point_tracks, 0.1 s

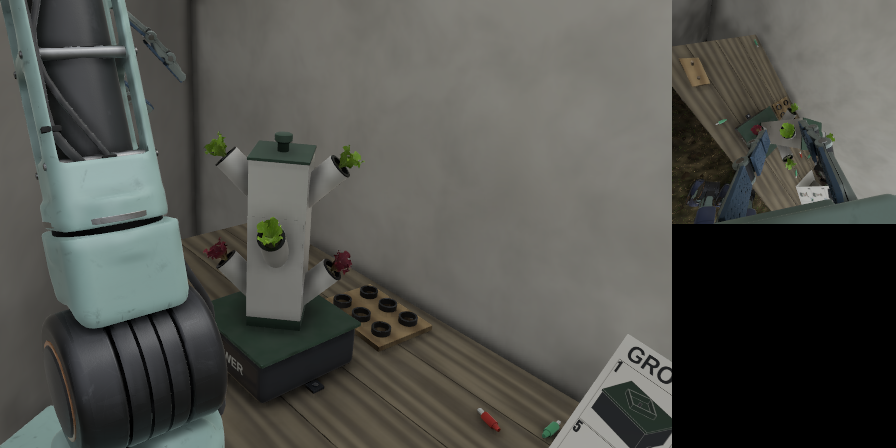R -262 -205 881, 50 54 68, 72 -69 1, 53. Base. Camera 653, 7 -91 -40
0: (90.7, 19.3, 0.799)
1: (136.4, 99.7, 0.880)
2: (172.9, 65.1, 0.881)
base: (0.000, 0.000, 0.000)

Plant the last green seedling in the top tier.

0: (82.8, 11.1, 0.795)
1: (129.5, 92.6, 0.876)
2: (166.1, 57.7, 0.877)
